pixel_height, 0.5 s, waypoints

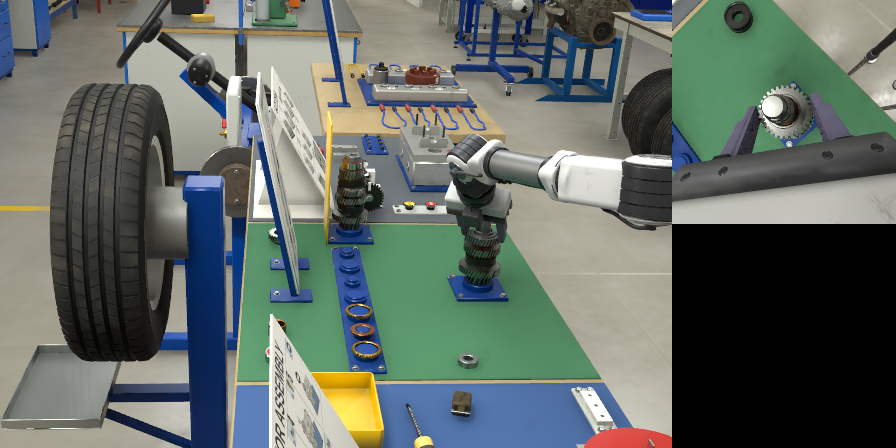R 304 623 1487, 26 82 51, 90 -1 -45, 61. Base. Camera 748, 1 38 92, 100 -4 0

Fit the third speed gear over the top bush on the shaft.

R482232122501500500490 B500500500
